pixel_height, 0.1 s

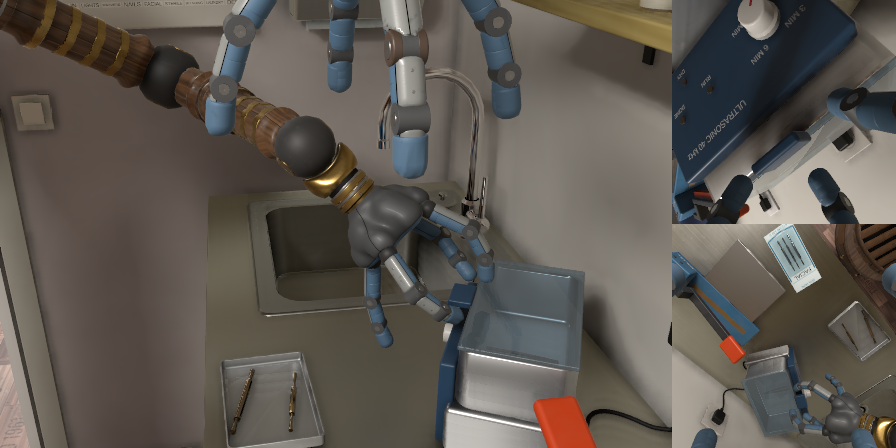R 24 139 521, 0 100 0, -19 0 98, 195, tips 0 -110 179, 109 0 179, 0 109 179, -109 0 179. L 162 479 834, 73 64 -25, 32 0 95, 95, tips 0 60 179, 138 0 162, 0 -55 179, -45 0 179. Camera 649, 0 41 91, 100 0 0

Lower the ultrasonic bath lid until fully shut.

R367104510500500500500 L457290171500500500505t500500500i501500499m500496501r500500500
